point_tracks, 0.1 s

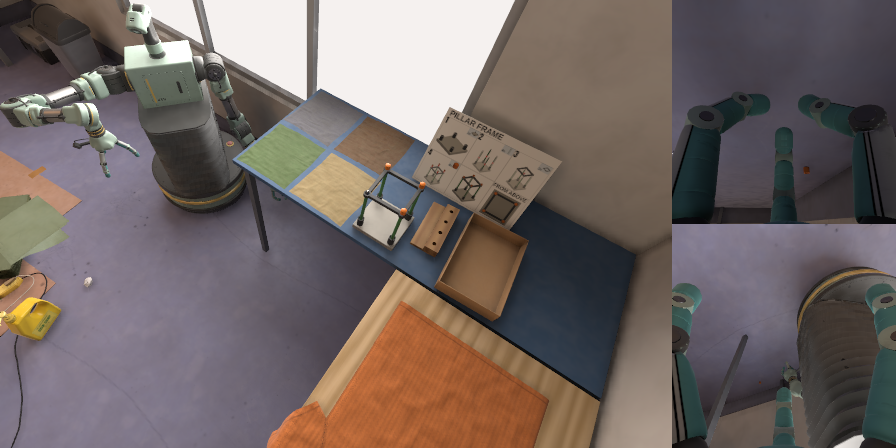R -928 -272 1450, -7 53 84, 7 -84 54, 142, tips 0 -82 147, 71 41 147, -71 41 147. L -345 -174 2220, 21 63 75, -5 -76 65, 30, tips 0 23 146, 20 -11 147, -20 -11 147. Base. Camera 1875, 7 -53 -85
0: (100.5, 137.5, 1.349)
1: (106.8, 173.3, 1.407)
2: (122.7, 144.8, 1.494)
3: (0.000, -0.082, 0.147)
4: (0.071, 0.041, 0.147)
5: (-0.071, 0.041, 0.147)
10: (275.3, 182.8, 2.130)
11: (281.8, 193.4, 2.236)
12: (281.4, 198.8, 2.204)
13: (0.000, 0.023, 0.146)
14: (0.020, -0.011, 0.147)
15: (-0.020, -0.011, 0.147)
base: (0.000, 0.000, 0.000)

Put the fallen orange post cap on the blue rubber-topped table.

0: (100.5, 137.6, 1.350)
1: (106.7, 173.4, 1.408)
2: (122.7, 144.8, 1.494)
4: (0.070, 0.040, 0.147)
5: (-0.072, 0.041, 0.147)
10: (275.2, 182.8, 2.131)
11: (281.7, 193.4, 2.237)
12: (281.3, 198.9, 2.204)
14: (0.020, -0.011, 0.146)
15: (-0.020, -0.012, 0.146)
base: (0.001, 0.050, 0.001)
